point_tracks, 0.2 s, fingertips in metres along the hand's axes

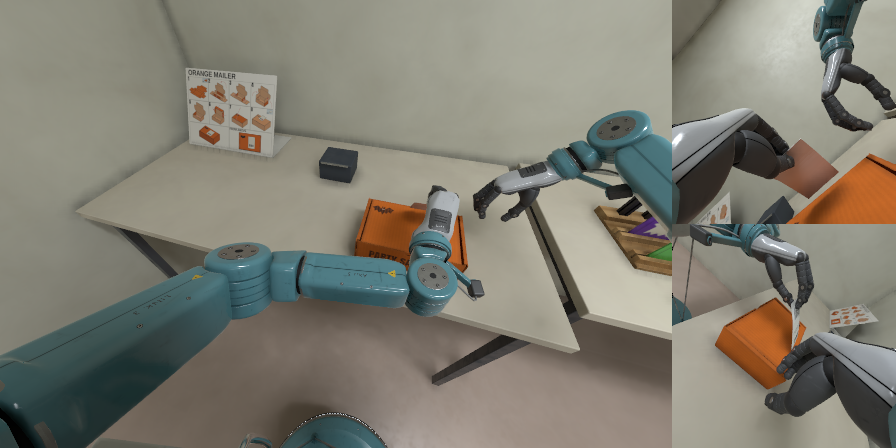R 376 -23 532, 0 69 73, -96 -21 19, 34, tips 15 22 124, 21 71 126, 4 72 125. L 217 -38 490, 24 -18 95, -20 95 23, 0, tips 14 -44 123, 18 -54 124, 3 -54 125. Base. Head 5 47. Camera 502, 0 -68 -73
0: (524.6, 170.1, 0.445)
1: (505.9, 215.7, 0.527)
2: (481.0, 211.2, 0.537)
3 thumb: (0.015, 0.022, 0.124)
4 index: (0.021, 0.071, 0.126)
5 middle: (0.004, 0.072, 0.125)
10: (447.1, 213.6, 0.375)
11: (432.7, 210.2, 0.492)
12: (435.5, 201.4, 0.487)
13 thumb: (0.014, -0.044, 0.123)
14 index: (0.018, -0.054, 0.124)
15 middle: (0.003, -0.054, 0.125)
base: (0.000, 0.000, 0.000)
head: (0.086, 0.819)

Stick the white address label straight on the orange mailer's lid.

0: (524.5, 170.1, 0.445)
1: (505.9, 215.7, 0.527)
2: (480.9, 211.2, 0.537)
3 thumb: (0.015, 0.022, 0.125)
5 middle: (0.004, 0.072, 0.124)
10: (443.8, 223.0, 0.384)
11: (430.6, 217.6, 0.500)
12: (433.5, 209.0, 0.496)
13 thumb: (0.015, -0.061, 0.115)
14 index: (0.020, -0.037, 0.116)
15 middle: (0.005, -0.046, 0.121)
